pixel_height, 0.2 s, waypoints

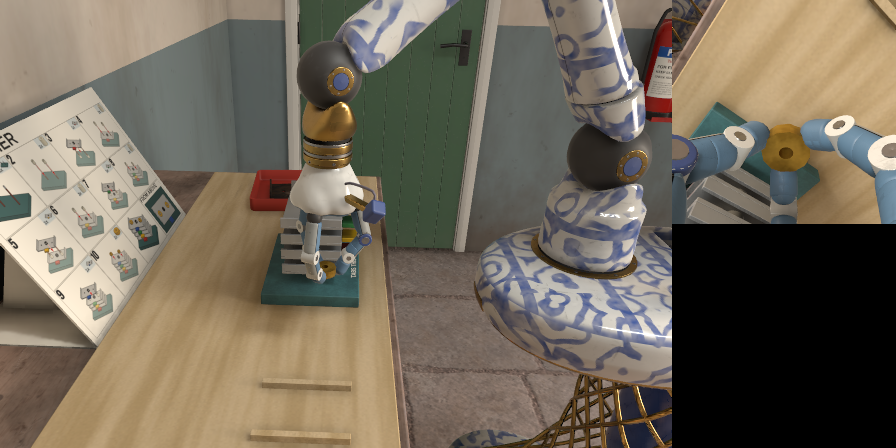R -7 368 607, -1 100 0, -99 -1 -13, 23, tips 0 -19 146, 18 10 146, -17 9 146. Base. Camera 487, 1 45 89, 100 -2 0

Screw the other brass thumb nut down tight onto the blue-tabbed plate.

R324247140500444500485t500511495i484490492m514493493 B500500500
